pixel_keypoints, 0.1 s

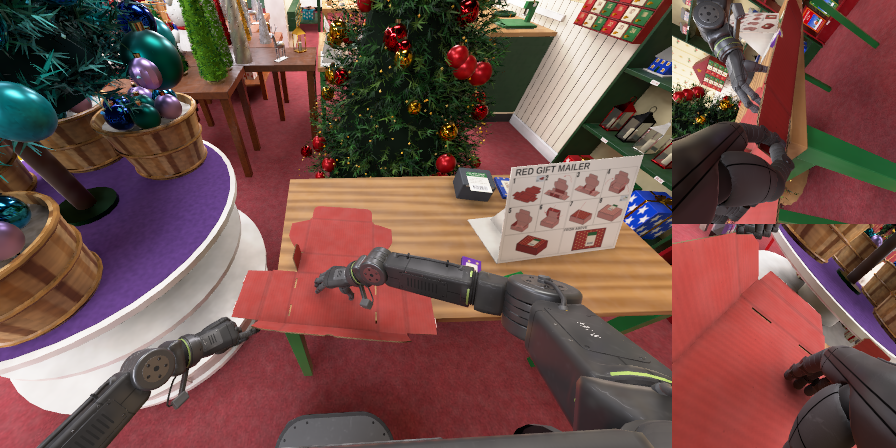R -5 200 722, -3 65 76, -97 -21 14, 81, tips 13 -9 102, 18 89 104, 3 90 105, -10 90 102, -24 87 86. L -252 286 637, 0 33 95, -87 47 -16, 0, tips 27 -66 79, 24 -92 102, 4 -34 54, -9 -32 49, -19 -32 46. Base. Head -3 49. Camera 687, 0 -66 -75

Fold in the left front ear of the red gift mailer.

R498574511513611509484600509t504501500i500500500m499494502r500500500l500501500 L383670515400657518406651517t500500500i500500501m500501499r500500500l500500500 B500500500
